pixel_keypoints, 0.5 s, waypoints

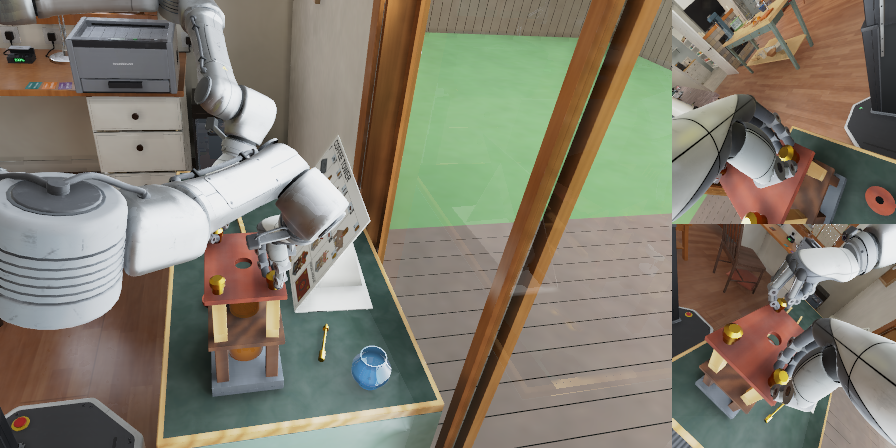R -107 88 876, -8 82 56, -43 -54 73, 18, tips 16 32 134, 26 67 135, 7 67 135, -11 47 60. L -230 11 969, -8 82 57, 40 -50 77, 18, tips 16 -32 134, 26 -67 135, 6 -67 135, -11 -46 60. Base. Camera 866, 9 -82 -57

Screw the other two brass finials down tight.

R439492501434583506440571496t501524492i498488496m499488495r500499500 L376428500385507488373510510t501476492i498510497m500512496r500500500 B500500500
